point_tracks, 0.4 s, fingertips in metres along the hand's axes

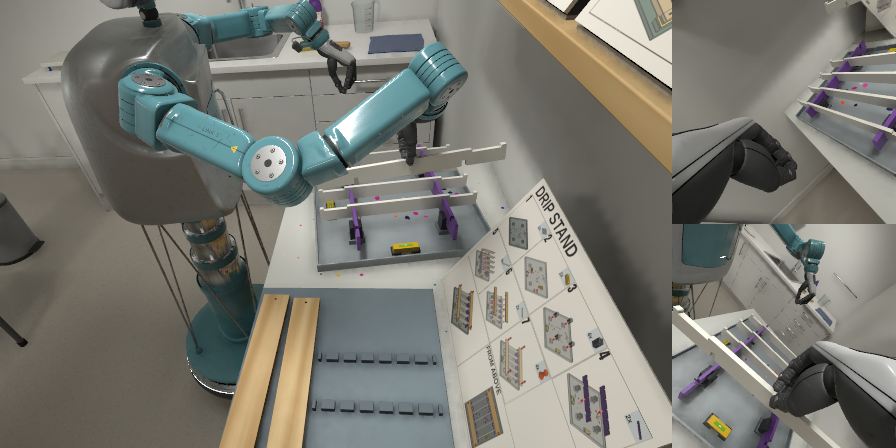R 145 -136 798, 9 77 63, -8 -63 78, 3, tips 14 37 125, 21 55 124, 4 55 126. L 22 -402 1187, 8 76 64, -99 -3 15, 0, tips 14 -42 123, 21 -50 125, 4 -49 124. Base. Camera 675, -8 -76 -65
0: (409.0, 96.6, 0.722)
1: (408.7, 157.7, 0.789)
2: (406.2, 152.1, 0.806)
3 thumb: (0.014, 0.037, 0.125)
4 index: (0.021, 0.055, 0.124)
5 middle: (0.004, 0.055, 0.126)
10: (339.3, 45.4, 1.109)
11: (338.9, 87.8, 1.188)
12: (345.6, 87.6, 1.185)
13 thumb: (0.014, -0.042, 0.123)
14 index: (0.021, -0.050, 0.125)
15 middle: (0.004, -0.049, 0.124)
base: (0.000, 0.000, 0.000)

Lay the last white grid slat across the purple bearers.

0: (406.9, 138.6, 0.777)
1: (406.6, 191.7, 0.846)
2: (404.5, 186.4, 0.862)
3 thumb: (0.015, 0.051, 0.121)
4 index: (0.020, 0.048, 0.121)
5 middle: (0.004, 0.050, 0.123)
13 thumb: (0.016, -0.053, 0.119)
14 index: (0.020, -0.042, 0.122)
15 middle: (0.004, -0.046, 0.123)
